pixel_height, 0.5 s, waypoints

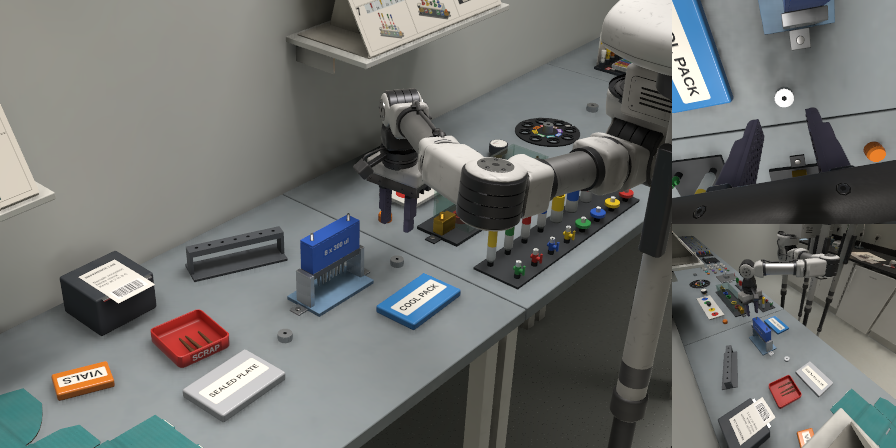R 108 940 1602, -1 100 -1, -78 0 63, 40. Base. Camera 1038, 0 51 86, 100 0 0

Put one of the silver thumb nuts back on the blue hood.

R396257013500497500500
